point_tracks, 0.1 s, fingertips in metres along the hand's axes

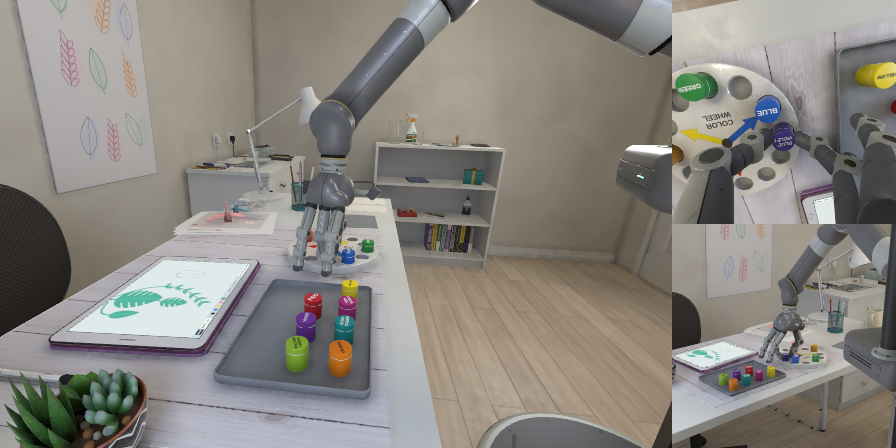R -15 59 731, -5 97 25, -34 22 -92, 24, tips 0 -26 175, 30 95 176, 0 22 177, -30 95 176. Base. Camera 323, 3 -95 -30
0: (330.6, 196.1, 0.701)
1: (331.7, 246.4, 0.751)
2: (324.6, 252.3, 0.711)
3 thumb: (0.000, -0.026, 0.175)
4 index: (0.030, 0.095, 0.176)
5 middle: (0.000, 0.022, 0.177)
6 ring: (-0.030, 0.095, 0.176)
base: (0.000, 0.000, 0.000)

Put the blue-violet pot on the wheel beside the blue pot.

0: (330.7, 196.0, 0.701)
1: (331.9, 246.2, 0.752)
2: (324.4, 252.4, 0.709)
3 thumb: (0.000, -0.028, 0.175)
5 middle: (0.000, 0.024, 0.177)
6 ring: (-0.030, 0.094, 0.176)
